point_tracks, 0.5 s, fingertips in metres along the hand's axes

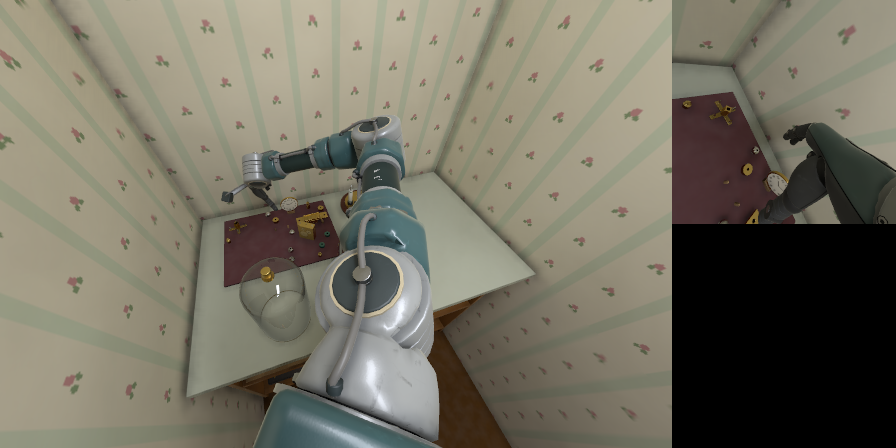R -248 -88 794, 20 51 84, -66 -56 50, 96, tips 15 -12 123, 24 106 124, 6 107 125, -10 40 66, -22 39 60. Base. Head -73 49. Camera 693, 0 -66 -75
0: (247.3, 174.7, 0.694)
1: (273.7, 206.7, 0.765)
2: (257.1, 190.2, 0.823)
3 thumb: (0.015, -0.012, 0.123)
4 index: (0.024, 0.106, 0.124)
5 middle: (0.006, 0.107, 0.125)
6 ring: (-0.010, 0.040, 0.066)
7 little: (-0.022, 0.039, 0.060)
base: (0.000, 0.000, 0.000)
head: (-1.266, 0.850)

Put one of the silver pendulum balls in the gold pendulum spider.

0: (247.1, 175.4, 0.713)
1: (269.3, 204.7, 0.791)
2: (259.9, 193.2, 0.832)
3 thumb: (0.015, 0.013, 0.124)
4 index: (0.024, 0.080, 0.125)
5 middle: (0.006, 0.084, 0.125)
7 little: (-0.021, 0.039, 0.060)
